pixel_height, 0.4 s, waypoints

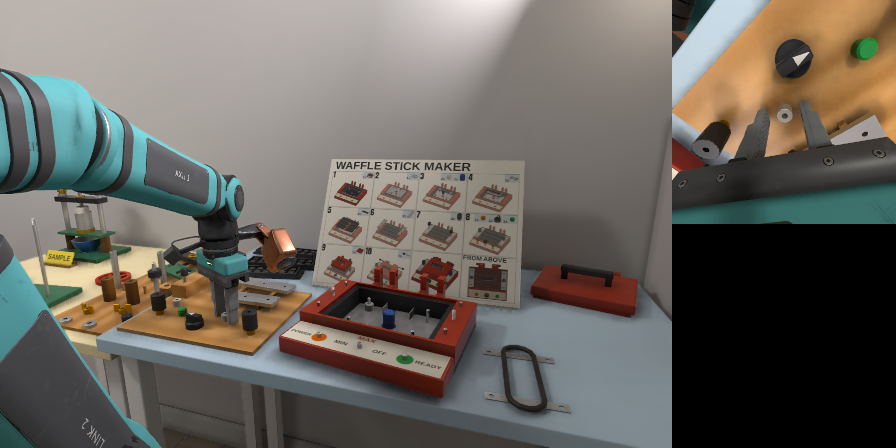R -219 353 738, 0 100 0, -70 0 72, 37. Camera 368, -1 24 97, 100 2 0

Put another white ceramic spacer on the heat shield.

R225312015500500500463
